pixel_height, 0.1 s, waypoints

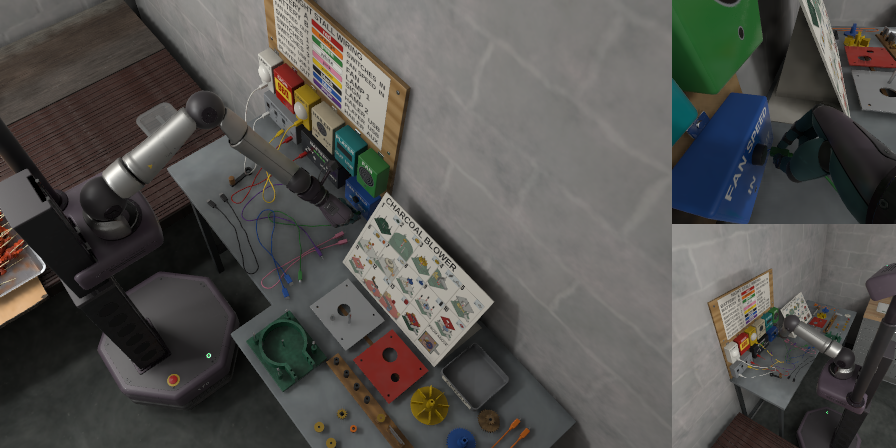R 84 1582 947, 51 79 33, 54 0 -84, 0, tips 15 38 124, 16 58 125, 7 45 63, -10 43 55, -22 42 51. Base. Camera 1634, 1 87 50, 100 -1 0

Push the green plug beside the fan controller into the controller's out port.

R356211052501501500500t507529485i507469483r500500500l501499501 B500500500
